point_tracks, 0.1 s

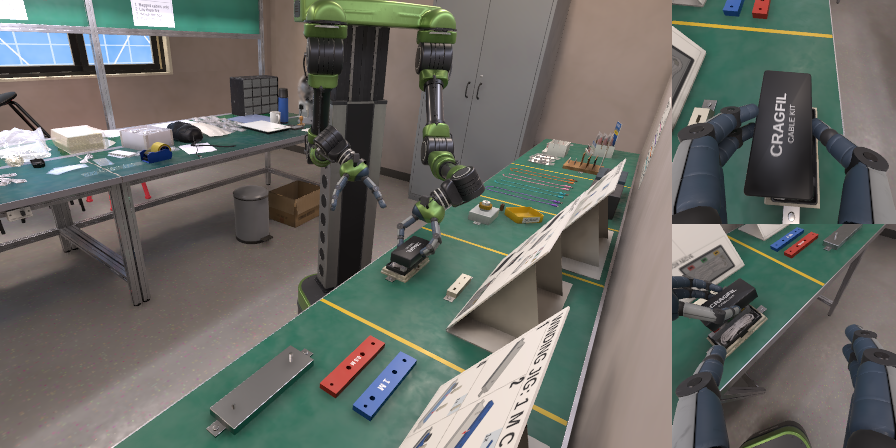R 65 -59 1177, 8 91 -40, -99 2 -15, 126, tips 0 -75 146, 12 74 147, -12 74 147. L 211 64 1095, -44 87 -23, -80 -26 54, 54, tips 0 36 145, 12 -36 147, -12 -35 146. Base. Camera 596, 5 -90 -43
0: (353.0, 168.1, 1.225)
1: (381.1, 202.6, 1.188)
2: (332.5, 203.3, 1.166)
3: (0.000, -0.075, 0.146)
4: (0.012, 0.074, 0.147)
5: (-0.012, 0.074, 0.147)
10: (428.6, 208.6, 1.122)
11: (399.8, 242.4, 1.115)
12: (424.2, 250.3, 1.075)
13: (0.000, 0.036, 0.145)
14: (0.012, -0.036, 0.147)
15: (-0.012, -0.035, 0.146)
base: (0.000, 0.000, 0.000)

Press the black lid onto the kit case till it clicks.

0: (353.0, 168.1, 1.226)
1: (381.1, 202.6, 1.188)
2: (332.5, 203.2, 1.166)
10: (428.3, 209.5, 1.123)
11: (402.0, 244.1, 1.112)
12: (421.4, 250.4, 1.080)
13: (0.000, 0.017, 0.141)
14: (0.012, -0.019, 0.144)
15: (-0.012, -0.017, 0.143)
